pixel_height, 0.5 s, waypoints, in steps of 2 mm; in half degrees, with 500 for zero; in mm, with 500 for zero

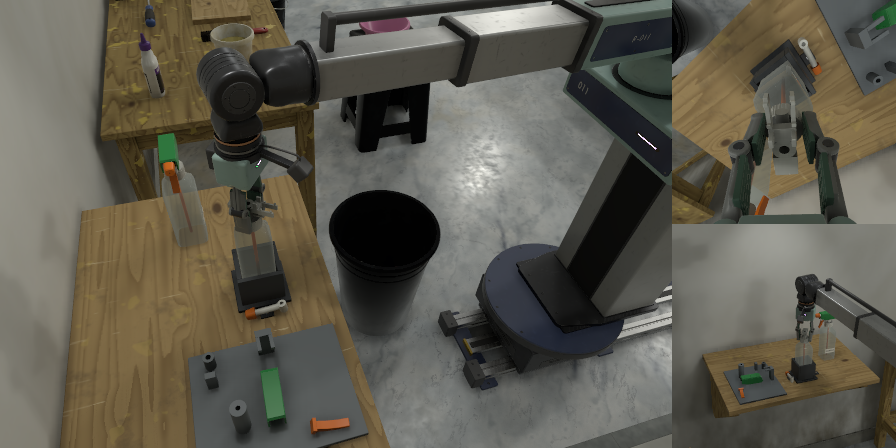R -129 553 553, -1 100 0, -31 0 -95, 35. Camera 1543, 1 72 69, 100 -1 0

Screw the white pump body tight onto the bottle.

R249213495500500499515
